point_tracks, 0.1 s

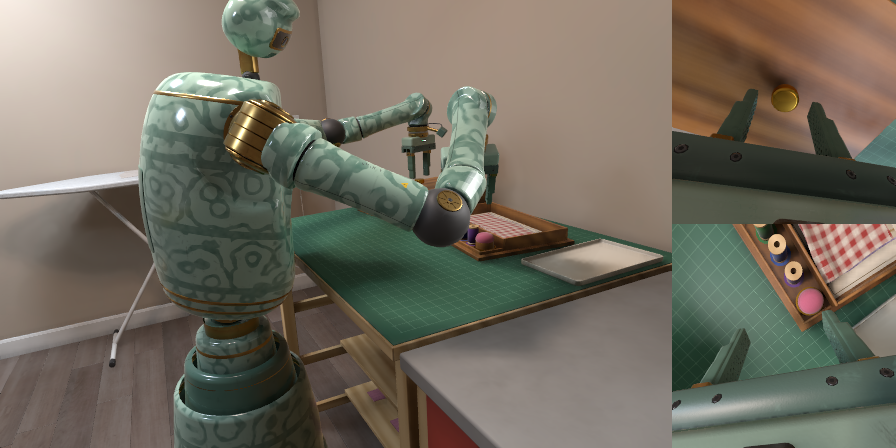R 288 -55 1026, 13 80 59, 99 -5 -14, 80. L 272 -165 1524, 8 96 26, -79 22 -58, 56. Base. Camera 1164, -8 -96 -26
0: (468.6, 149.2, 0.955)
1: (443.0, 199.2, 1.033)
2: (489.9, 196.5, 1.019)
10: (417.4, 135.2, 1.493)
11: (410.5, 174.2, 1.502)
12: (426.3, 170.6, 1.546)
base: (0.000, 0.000, 0.000)

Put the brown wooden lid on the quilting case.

0: (468.6, 149.2, 0.955)
1: (443.0, 199.2, 1.033)
2: (489.9, 196.4, 1.019)
10: (417.4, 139.4, 1.496)
11: (410.7, 178.3, 1.506)
12: (426.2, 174.6, 1.549)
base: (0.000, 0.000, -0.001)
